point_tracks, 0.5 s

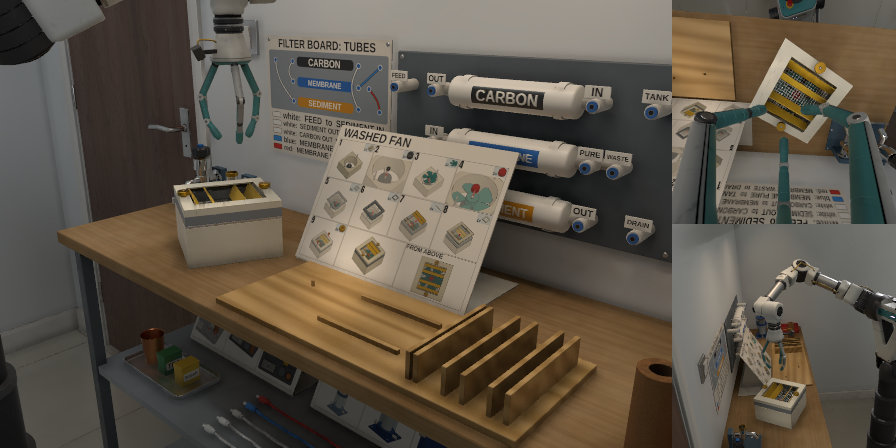R -209 -186 1348, 1 95 32, -35 -30 89, 59, tips 0 -37 200, 31 18 199, -31 18 200. Base. Camera 513, -1 -95 -32
0: (230.7, 74.5, 1.309)
1: (238.5, 136.9, 1.313)
2: (230.4, 130.1, 1.383)
3: (0.000, -0.037, 0.200)
4: (0.031, 0.018, 0.199)
5: (-0.031, 0.018, 0.200)
base: (0.000, 0.000, 0.000)

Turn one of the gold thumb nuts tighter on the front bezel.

done
